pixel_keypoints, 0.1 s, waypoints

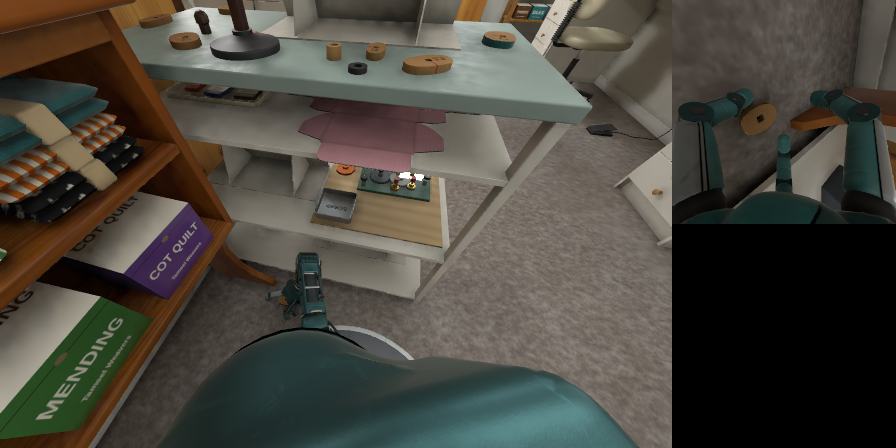R -208 282 843, -66 43 62, -47 -88 10, 74, tips 0 -49 153, 38 22 153, -38 22 153. Base. Head -24 52. Camera 915, 0 -61 -79

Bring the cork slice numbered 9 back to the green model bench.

R464598514449623510442591517t500507500i498499500m501499500 B500500501 E501500
